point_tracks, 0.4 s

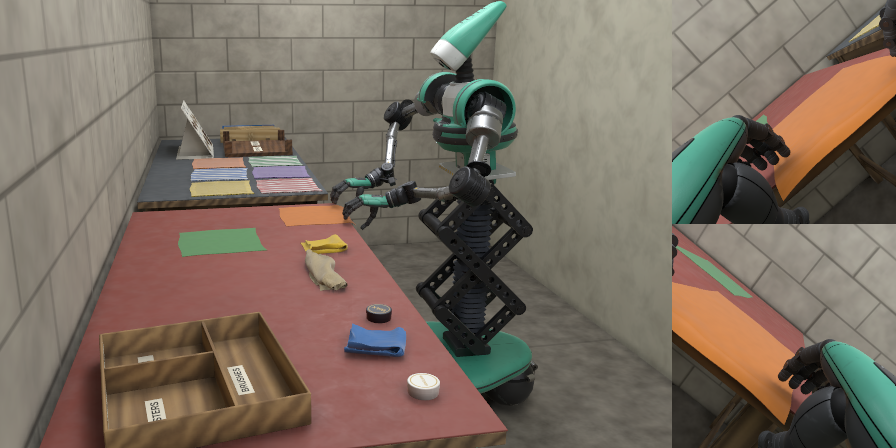R 26 -73 2532, -51 86 4, -78 -44 -45, 56, tips 15 11 125, 21 82 125, 4 82 125, -13 82 122, -28 84 109. L 66 -12 2331, -54 80 25, 84 53 11, 55, tips 15 -11 125, 21 -82 126, 4 -82 125, -13 -82 122, -28 -85 110. Base. Camera 641, 0 -96 -28
0: (358.0, 176.5, 2.527)
1: (349.4, 208.2, 2.549)
2: (334.0, 199.2, 2.515)
3: (0.015, 0.011, 0.125)
4: (0.021, 0.082, 0.125)
5: (0.004, 0.082, 0.125)
6: (-0.013, 0.082, 0.122)
7: (-0.028, 0.084, 0.109)
10: (373.1, 191.7, 2.302)
11: (362.9, 225.4, 2.335)
12: (344.9, 213.9, 2.327)
13: (0.015, -0.011, 0.125)
14: (0.021, -0.082, 0.126)
15: (0.004, -0.082, 0.125)
16: (-0.013, -0.082, 0.122)
17: (-0.028, -0.085, 0.110)
base: (0.000, 0.000, 0.000)

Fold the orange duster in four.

0: (360.1, 180.2, 2.533)
1: (347.5, 210.6, 2.547)
2: (333.8, 199.4, 2.514)
3: (0.015, 0.012, 0.125)
4: (0.021, 0.080, 0.125)
5: (0.004, 0.081, 0.125)
7: (-0.028, 0.083, 0.109)
10: (375.6, 195.8, 2.305)
11: (360.6, 227.6, 2.337)
12: (344.6, 214.0, 2.327)
13: (0.015, -0.013, 0.125)
14: (0.021, -0.081, 0.126)
15: (0.004, -0.081, 0.125)
16: (-0.013, -0.081, 0.122)
17: (-0.028, -0.084, 0.110)
